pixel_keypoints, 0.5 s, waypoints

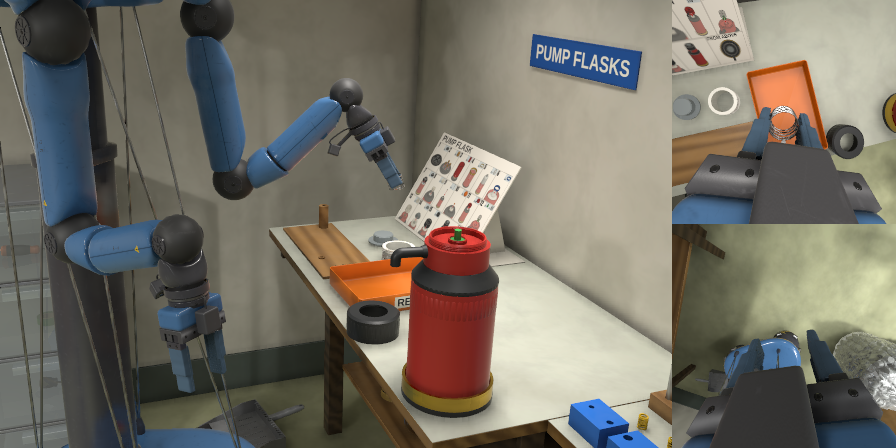R -212 238 1192, 12 97 23, -57 26 -78, 60. L 135 -105 1741, 50 82 26, -5 33 -94, 36. Base. Camera 735, 2 -94 -33

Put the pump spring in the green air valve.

R354616500 L559323415588398405594388402 B500500500
